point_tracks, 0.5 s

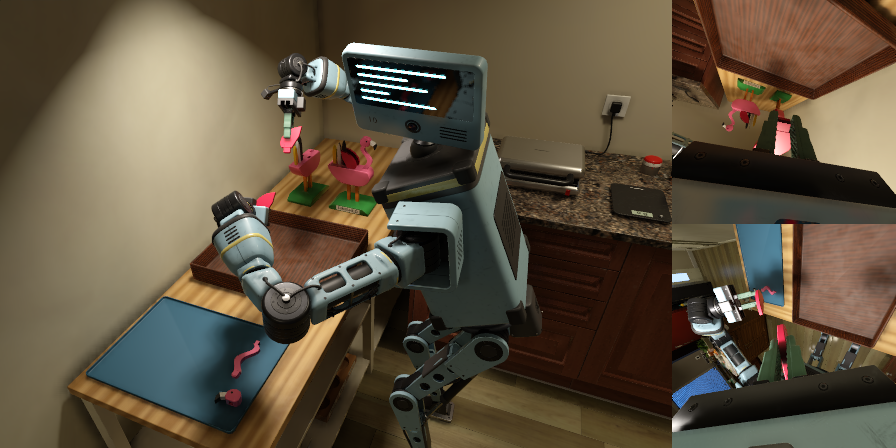R -142 -264 1393, -6 99 -8, 14 9 99, 9. L -216 -13 1307, 14 10 98, -99 -7 15, 18. Base. Camera 1010, -3 -83 -56
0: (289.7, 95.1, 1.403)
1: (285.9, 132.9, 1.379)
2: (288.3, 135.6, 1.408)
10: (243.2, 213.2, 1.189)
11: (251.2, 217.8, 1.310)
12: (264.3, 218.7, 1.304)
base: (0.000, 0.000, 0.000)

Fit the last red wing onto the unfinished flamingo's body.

0: (289.7, 95.0, 1.403)
1: (286.3, 133.3, 1.383)
2: (287.9, 135.1, 1.403)
10: (243.1, 213.2, 1.189)
11: (254.2, 218.0, 1.309)
12: (261.2, 218.5, 1.306)
base: (0.011, -0.055, 0.093)
